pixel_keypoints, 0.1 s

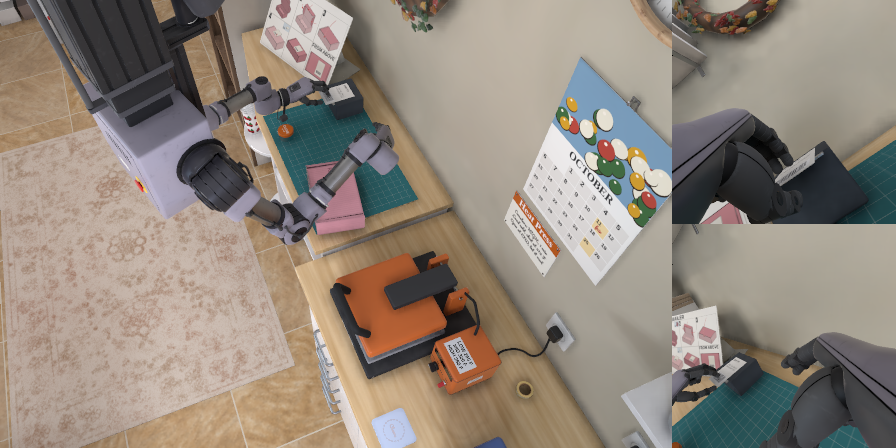R 92 -278 1718, -55 -11 83, 71 -58 40, 96, tips 16 -12 123, 26 104 125, 5 106 125, -11 40 66, -27 38 60. L -47 -467 2001, 73 11 68, -58 63 52, 28, tips 15 -25 124, 22 -68 125, 5 -68 125, -11 -40 66, -27 -38 59. Base. Camera 1497, -3 -55 -83

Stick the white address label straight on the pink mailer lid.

R552367500t500500500i500501500m500500500r500500500l500500500 L463296500484319502493301499t500500500i500500501m500500500r500500500l500500499
